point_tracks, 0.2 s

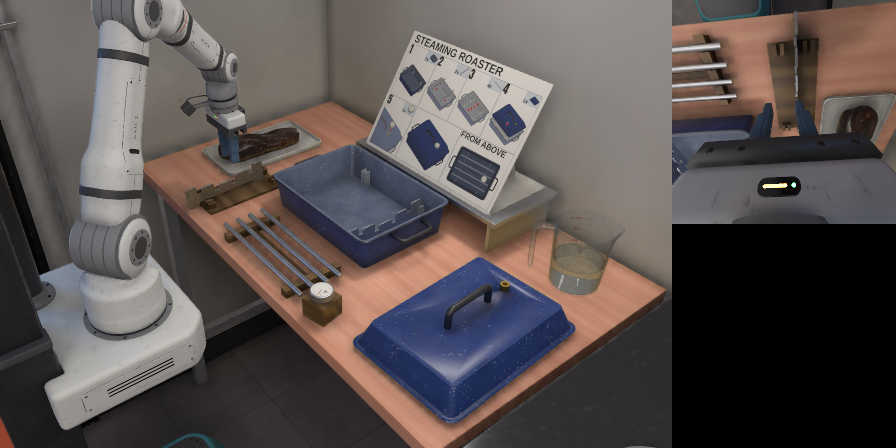R -254 -167 1627, 2 82 57, -60 -45 66, 32. Base. Camera 1781, -2 -82 -57
0: (223.5, 107.8, 1.559)
1: (234.7, 157.6, 1.610)
2: (224.0, 149.5, 1.645)
base: (0.000, 0.000, 0.000)

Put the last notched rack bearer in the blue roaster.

0: (213.6, 105.5, 1.567)
1: (224.7, 155.2, 1.619)
2: (214.3, 147.1, 1.653)
